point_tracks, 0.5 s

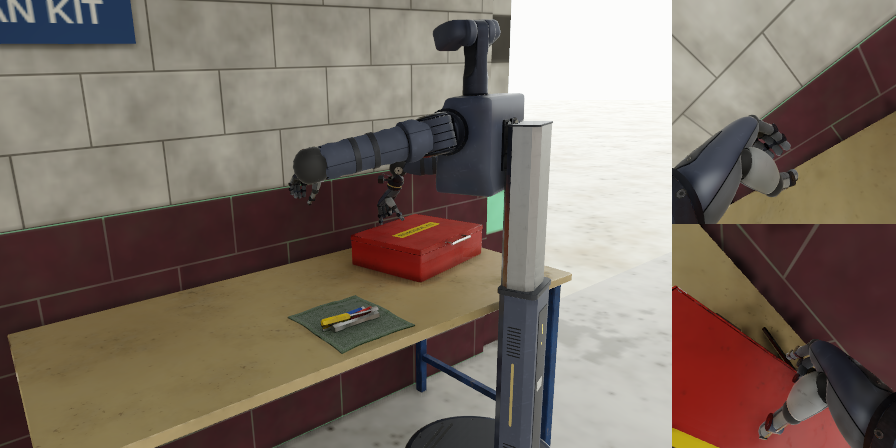R 225 -12 2210, 29 96 0, -66 20 73, 72, tips 15 -12 123, 16 105 124, 6 44 74, -10 40 67, -22 39 60. L -101 -89 1830, -19 82 54, 57 54 -62, 30, tips 15 -24 124, 21 -70 125, 4 -70 126, -13 -69 122, -27 -72 109. Base. Camera 697, -4 -97 -25
0: (381.6, 191.9, 2.209)
1: (398.5, 217.8, 2.176)
2: (382.0, 222.3, 2.243)
3: (0.015, -0.012, 0.123)
4: (0.016, 0.105, 0.124)
5: (0.006, 0.044, 0.074)
6: (-0.010, 0.040, 0.067)
7: (-0.022, 0.039, 0.060)
10: (311.2, 165.4, 1.765)
11: (309.2, 200.4, 1.815)
12: (301.3, 192.8, 1.846)
13: (0.015, -0.024, 0.124)
14: (0.021, -0.070, 0.125)
15: (0.004, -0.070, 0.126)
16: (-0.013, -0.069, 0.122)
17: (-0.027, -0.072, 0.109)
base: (0.000, 0.000, 0.000)

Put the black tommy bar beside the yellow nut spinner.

0: (381.9, 196.0, 2.213)
1: (398.6, 221.9, 2.180)
2: (382.2, 226.2, 2.247)
4: (0.015, 0.106, 0.124)
5: (0.006, 0.043, 0.074)
7: (-0.021, 0.039, 0.060)
10: (311.1, 165.4, 1.765)
11: (309.2, 200.4, 1.815)
12: (301.3, 192.8, 1.846)
